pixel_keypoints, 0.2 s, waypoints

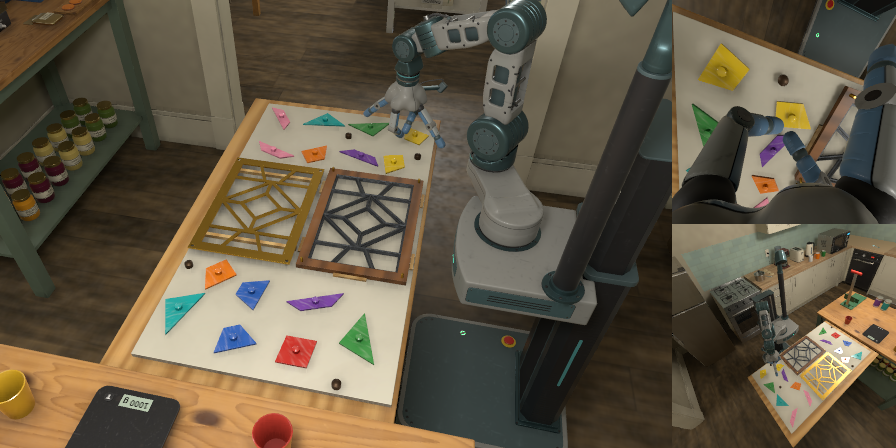R 186 -256 1605, 0 72 70, -62 55 -56, 6, tips 0 -14 153, 122 0 140, 0 11 152, -122 0 140. Base. Camera 1894, 0 -72 -70

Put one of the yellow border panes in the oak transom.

R565317503566366506557378500t500492504i503500498m500512506r497500498 B500500500
